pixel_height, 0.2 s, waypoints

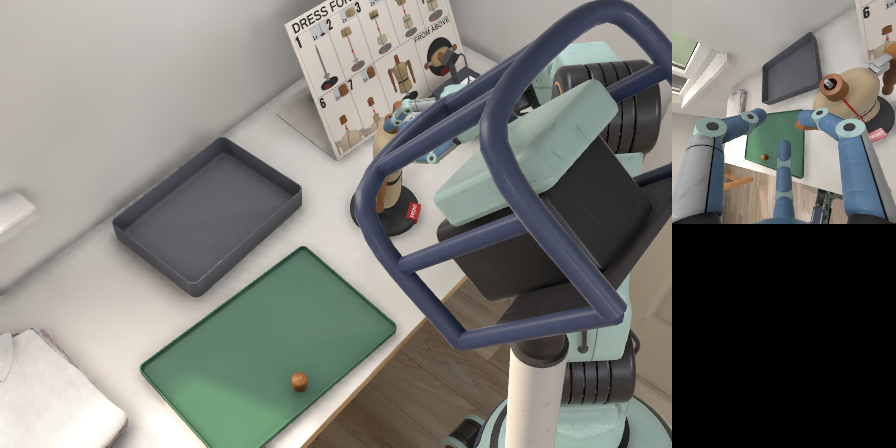R 122 938 931, -82 56 8, 57 82 8, 41, tips 0 -31 147, 23 13 146, -23 14 146. Base. Camera 1218, 1 78 62, 100 -1 0

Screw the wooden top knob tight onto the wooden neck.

R391157266514476505495t500506498i496497498m505497498 B500499500
